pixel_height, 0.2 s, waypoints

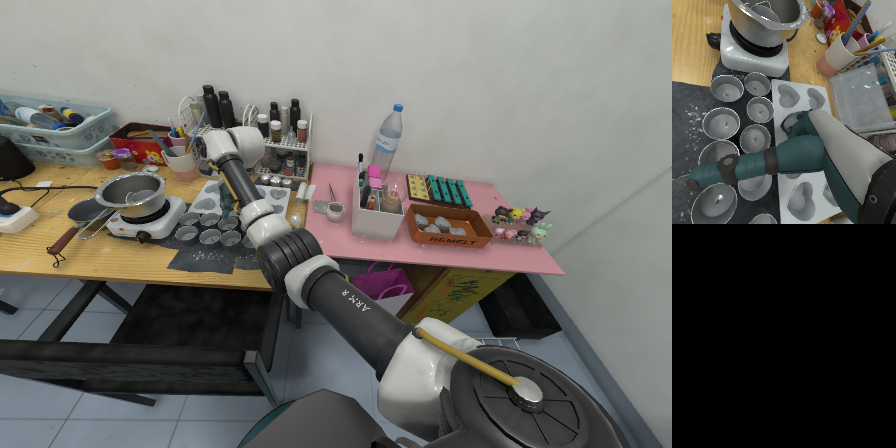R -231 492 503, 19 96 -21, -81 28 52, 96, tips 95 -23 82, 20 42 63, 4 136 116, -12 104 122, -21 37 55. Base. Head -38 36. Camera 543, 10 72 69, 99 -13 0

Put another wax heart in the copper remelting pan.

R238207051500500500499t500501501i500500500m503504497r499496501l500500500 B500500500
